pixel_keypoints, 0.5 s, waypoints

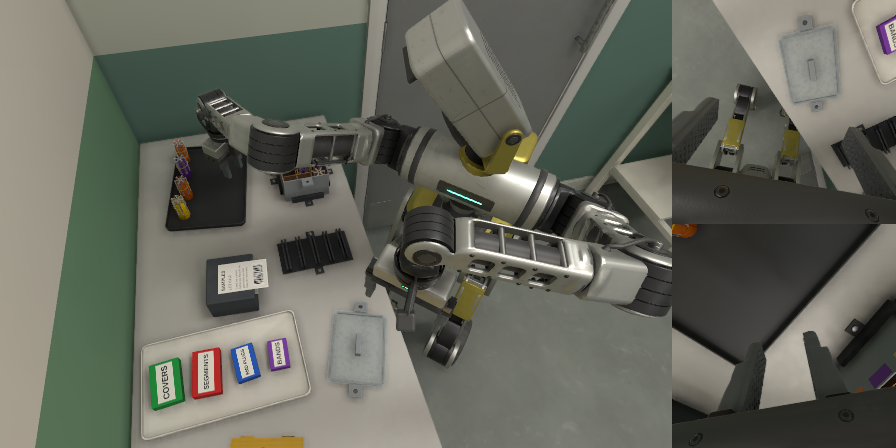R -277 -149 1104, 0 58 82, 52 -70 49, 35. L 112 136 684, -1 58 81, -87 -41 28, 110. Base. Camera 934, 1 -58 -81

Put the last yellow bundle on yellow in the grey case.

R322399453330459456346438457 L578568500 B500500500
